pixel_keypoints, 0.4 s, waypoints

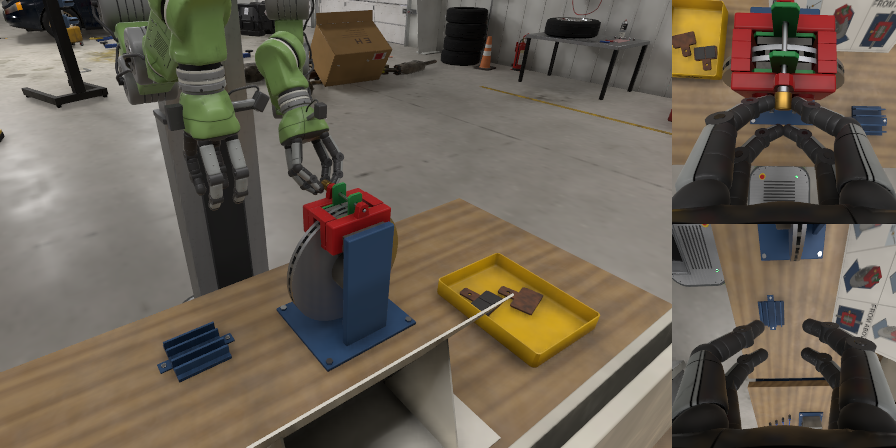R -176 -50 651, 0 86 52, 56 43 -71, 40, tips 18 -28 146, 18 28 147, -18 28 147, -18 -28 146. L -29 -74 835, 30 95 6, -83 29 -48, 13, tips 18 13 146, 18 -16 146, -18 -6 146, -18 6 146. Base. Camera 640, 0 -86 -51

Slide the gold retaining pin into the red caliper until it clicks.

R371330501375437503391461498t500501499i500500500m500500500r500500500 L465347497474441494493433500t500507500i500494500m500493500r500508500
